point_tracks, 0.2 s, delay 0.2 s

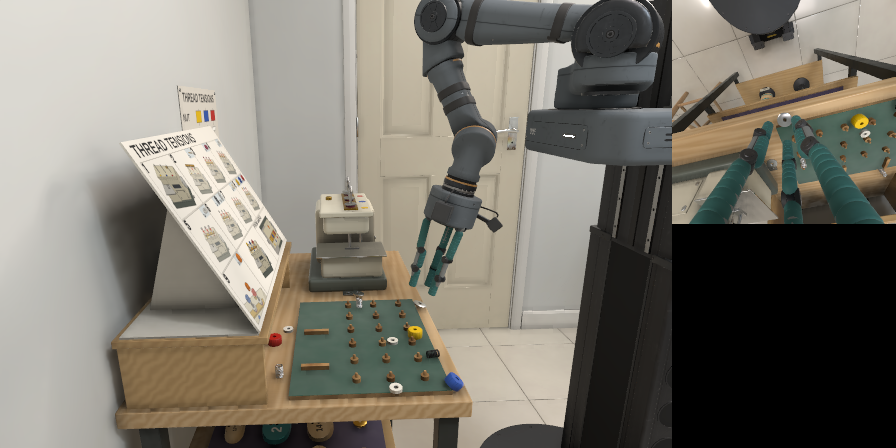R 186 122 901, -26 93 26, 46 36 -81, 34. Base. Camera 413, -2 -96 -26
0: (443.4, 228.3, 0.869)
1: (416.6, 275.9, 0.923)
2: (433.2, 288.2, 0.879)
base: (0.000, 0.000, 0.000)

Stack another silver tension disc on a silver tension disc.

0: (442.7, 231.1, 0.872)
1: (415.9, 278.7, 0.924)
2: (433.1, 290.9, 0.881)
